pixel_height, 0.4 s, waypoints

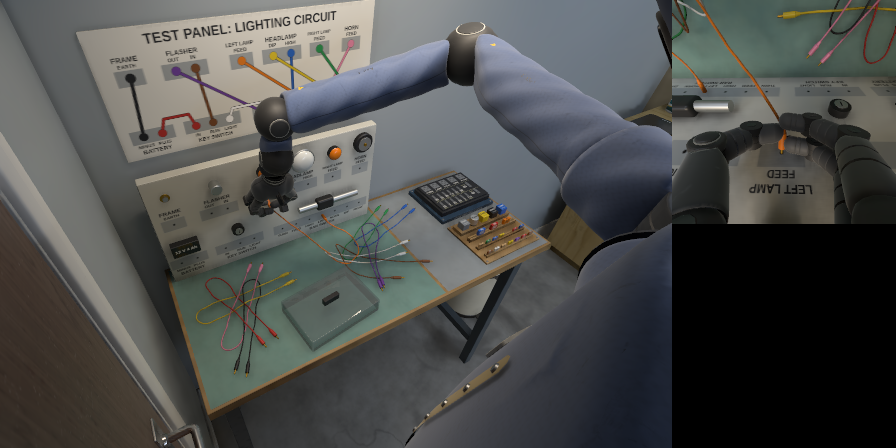R -172 712 841, -19 90 40, -91 0 -42, 0, tips 0 -12 159, 15 3 161, -15 11 160. Base. Camera 912, 2 68 74, 100 -3 0

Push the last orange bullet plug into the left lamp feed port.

R268202212509501505500t500522485i500483488m500480488 B500500500
